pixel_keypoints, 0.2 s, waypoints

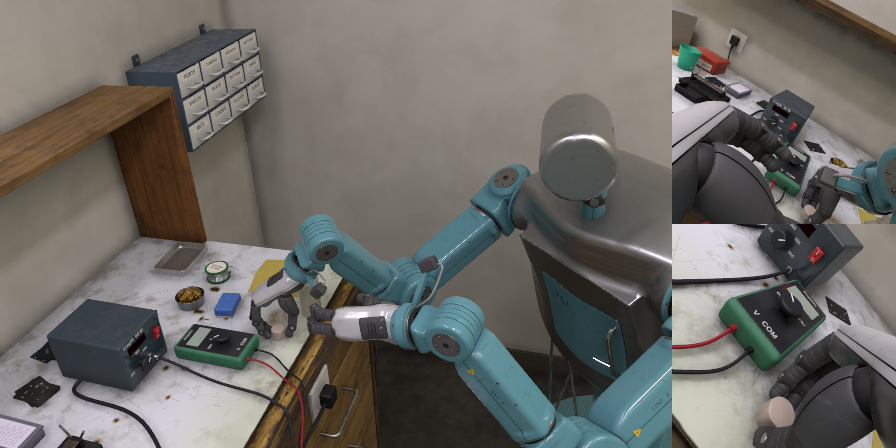R -112 206 1196, 10 86 49, -99 3 15, 24, tips 15 26 124, 21 66 125, 4 64 125. L 6 132 1008, -29 -11 95, 94 -24 26, 64, tips 15 -7 125, 21 -86 126, 4 -86 125. Camera 772, -9 -87 -49

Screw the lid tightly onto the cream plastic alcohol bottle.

R429548480447627481428627480t501507499i501495499m500496499 L523648525524608523474630523t500500500i500500500m500500500
